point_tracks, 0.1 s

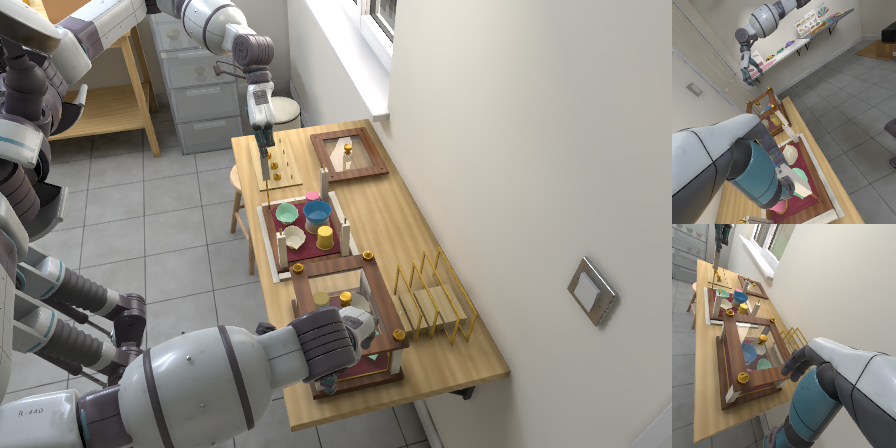R 17 249 936, -1 72 69, 51 -59 63, 90, tips 21 3 153, 34 113 154, 9 113 155. L -199 -207 1395, 0 72 69, -31 -66 68, 6, tips 21 -39 153, 24 -75 155, 9 -56 79. Base. Camera 1067, 1 -72 -70
0: (346.0, 320.7, 0.854)
1: (329.2, 383.5, 0.902)
2: (358.9, 337.7, 0.971)
3: (0.021, 0.003, 0.153)
4: (0.034, 0.113, 0.154)
5: (0.009, 0.113, 0.155)
10: (257.3, 108.1, 1.312)
11: (260.8, 144.1, 1.404)
12: (262.8, 149.4, 1.387)
13: (0.021, -0.039, 0.153)
14: (0.024, -0.075, 0.155)
15: (0.009, -0.056, 0.079)
base: (0.000, 0.000, 0.000)

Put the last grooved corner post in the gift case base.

0: (346.2, 321.1, 0.854)
1: (329.3, 384.0, 0.902)
2: (359.2, 337.9, 0.971)
10: (257.7, 111.5, 1.319)
11: (261.3, 147.7, 1.409)
12: (262.9, 151.8, 1.395)
13: (0.022, -0.048, 0.151)
14: (0.025, -0.066, 0.153)
15: (0.009, -0.055, 0.080)
